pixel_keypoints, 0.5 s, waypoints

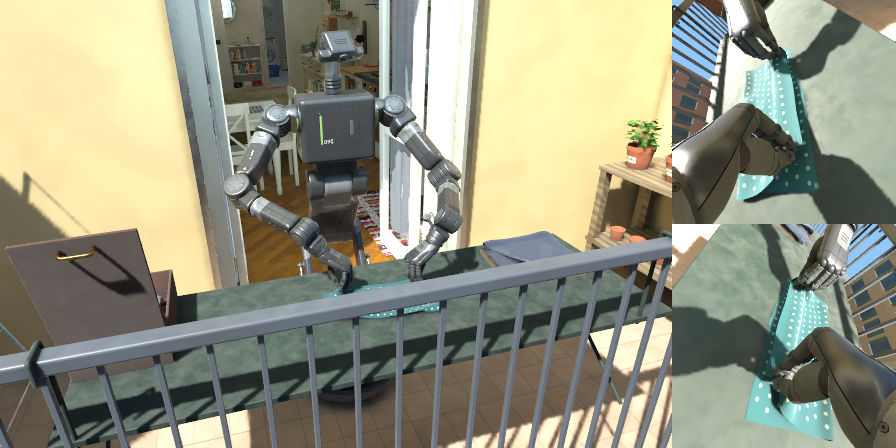R 15 196 1553, 4 92 39, 100 -1 -7, 0, tips 14 38 124, 19 50 125, 4 50 125, -12 47 122, -28 49 109. L 263 179 1568, 5 92 39, 94 -18 29, 0, tips 16 -42 125, 24 -51 126, 4 -51 125, -13 -47 122, -28 -49 109. Base. Camera 1623, -4 -91 -42

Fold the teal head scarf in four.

R502543502501591503507591503t504529487i500483493m500493496r500500500l500500500 L579534502581581503576583503t503471486i495517492m501507496r500500499l500500500 B500500500
